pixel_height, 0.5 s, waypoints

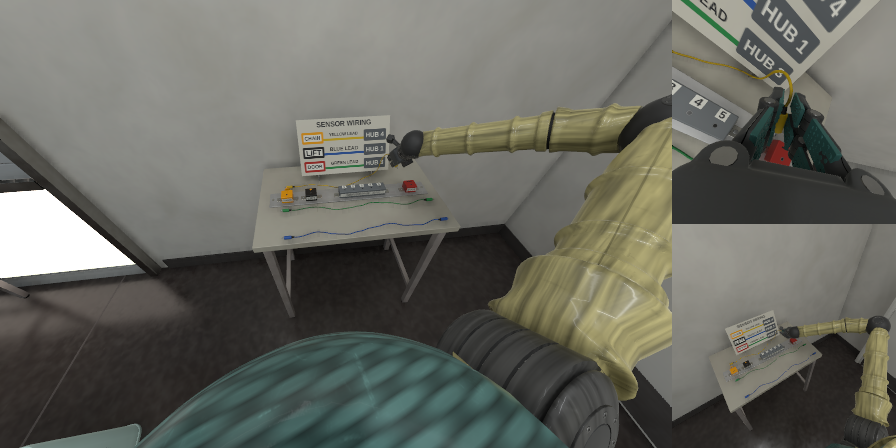R 249 520 851, -2 68 73, 88 -33 34, 12. Base. Camera 670, 0 74 68, 100 0 0

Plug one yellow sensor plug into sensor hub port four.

R379163149550518525488 B500500500
